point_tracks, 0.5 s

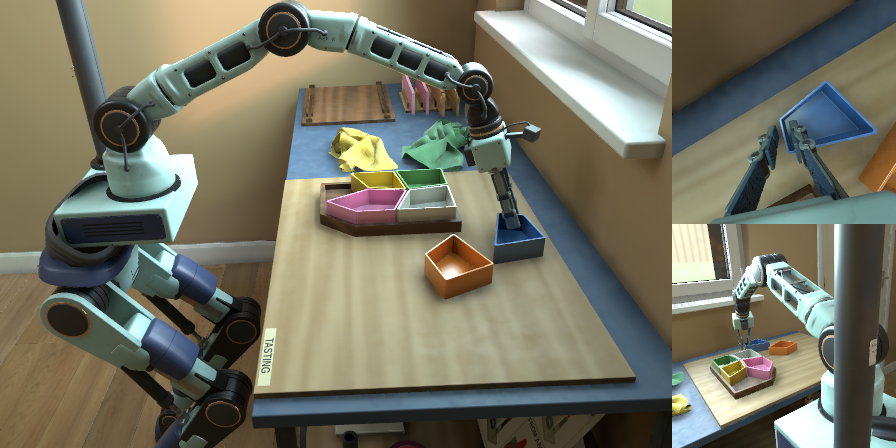R 352 -18 1194, 36 85 38, -26 49 -83, 22. Base. Camera 642, -5 -87 -49
0: (495.0, 160.6, 1.148)
1: (510.7, 208.9, 1.212)
2: (510.3, 218.9, 1.177)
base: (0.000, 0.000, 0.000)

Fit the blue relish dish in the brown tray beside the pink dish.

0: (495.0, 160.5, 1.148)
1: (510.7, 211.4, 1.202)
2: (510.5, 216.2, 1.186)
